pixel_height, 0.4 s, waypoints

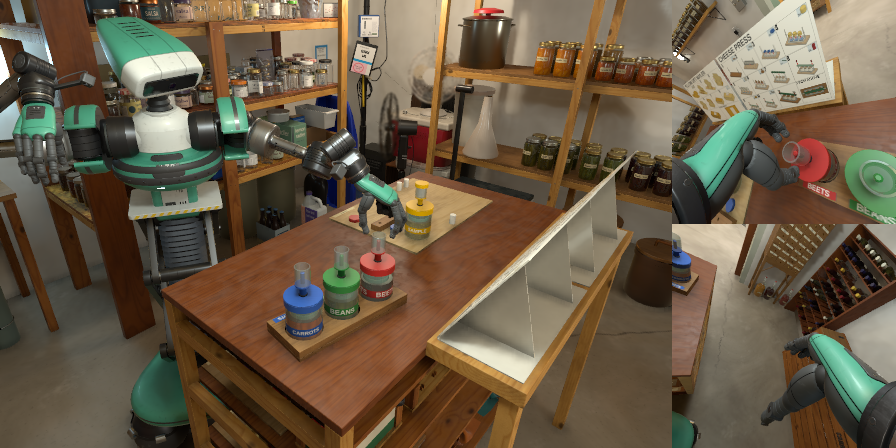R -606 329 921, 0 100 0, 31 0 -95, 96, tips 15 -12 123, 21 106 124, 4 106 125, -13 107 122, -28 104 102. L 105 484 932, 0 100 -1, -98 0 19, 47, tips 15 -15 124, 24 -78 125, 6 -78 125, -10 -40 62, -21 -39 57. Base. Camera 686, 0 45 89, 100 0 0

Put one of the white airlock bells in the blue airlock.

R056167357 L399212225500495500489t499493500i500507500m500506500r500500504l501500504 B500500500
